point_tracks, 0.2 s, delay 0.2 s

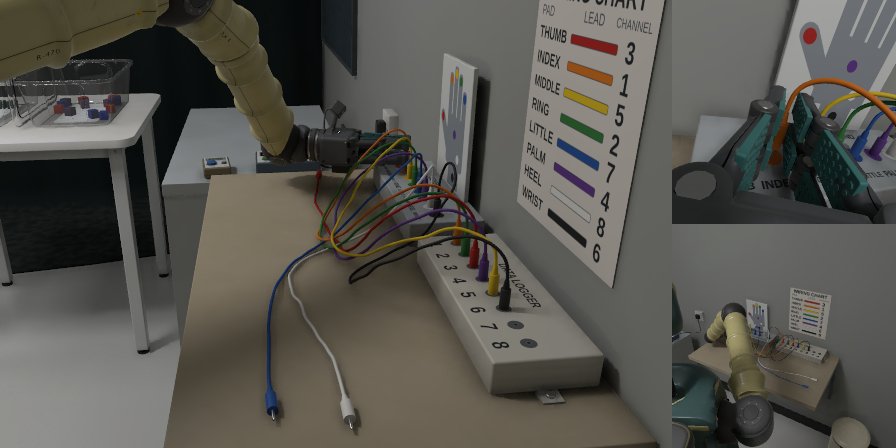R 121 -138 1213, 98 8 -21, -22 38 -90, 10. Base. Camera 1219, 0 -92 -38
0: (336.9, 145.4, 1.238)
1: (400.4, 146.9, 1.227)
2: (398.3, 151.4, 1.200)
base: (0.000, 0.000, 0.000)

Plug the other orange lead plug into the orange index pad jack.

0: (337.0, 153.1, 1.245)
1: (399.8, 155.7, 1.229)
2: (398.4, 158.8, 1.211)
